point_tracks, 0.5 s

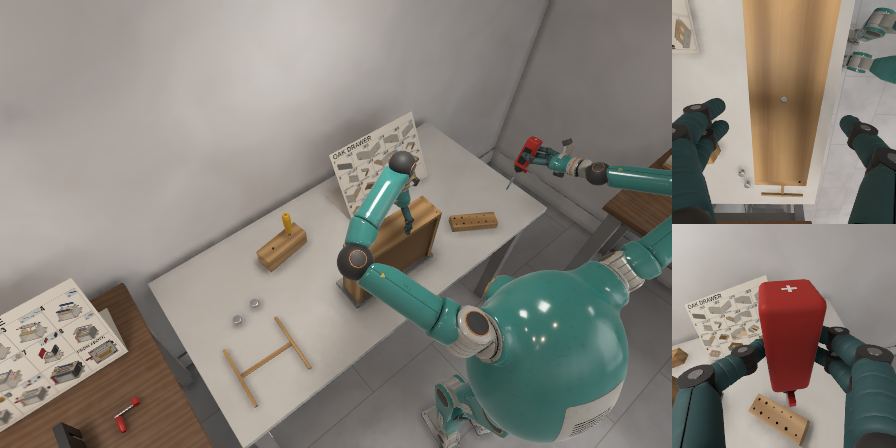R 669 -244 1494, -62 -38 69, 78 -30 54, 35, tips 0 -22 142, 12 30 147, -12 30 148. L 182 -21 1347, 1 60 80, 59 64 -50, 109, tips 0 64 145, 12 -63 147, -12 -63 147. Base. Camera 1403, -2 -60 -80
0: (561.5, 162.5, 1.412)
1: (523.3, 154.4, 1.480)
2: (531.8, 151.0, 1.509)
3: (0.000, -0.022, 0.142)
4: (0.012, 0.030, 0.147)
5: (-0.012, 0.030, 0.148)
10: (397.0, 191.0, 1.251)
11: (407.0, 229.8, 1.315)
12: (380.0, 203.6, 1.379)
13: (0.000, 0.064, 0.145)
14: (0.012, -0.063, 0.147)
15: (-0.012, -0.063, 0.147)
base: (0.000, 0.000, 0.000)

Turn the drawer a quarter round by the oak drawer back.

0: (554.1, 164.4, 1.418)
1: (518.3, 156.1, 1.496)
2: (525.5, 150.9, 1.509)
3: (0.000, 0.017, 0.118)
4: (0.012, -0.009, 0.130)
5: (-0.012, -0.009, 0.131)
10: (397.0, 191.2, 1.251)
11: (407.0, 230.0, 1.314)
12: (379.9, 203.7, 1.379)
13: (0.000, 0.064, 0.146)
